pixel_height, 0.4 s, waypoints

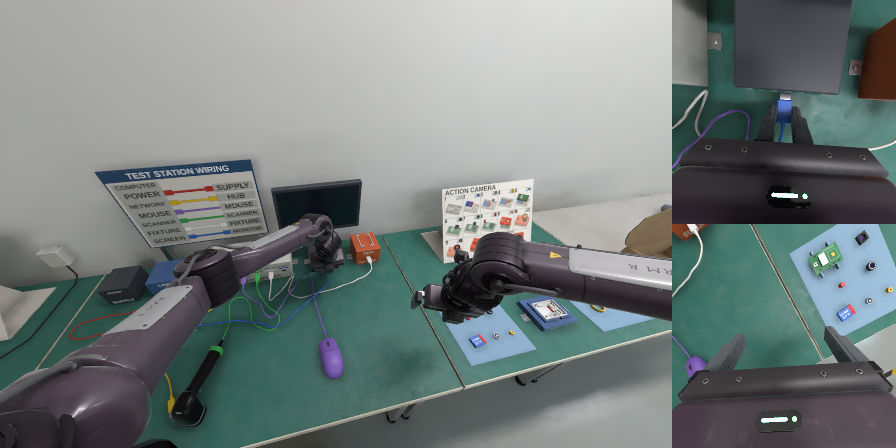R 261 531 306, 8 94 34, 98 0 -22, 110. L -38 660 544, -7 94 34, 98 0 20, 19. Base. Camera 710, 0 63 77, 100 0 0

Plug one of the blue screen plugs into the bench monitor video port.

R437308179500500500500 L324264051500500500481 B500500500
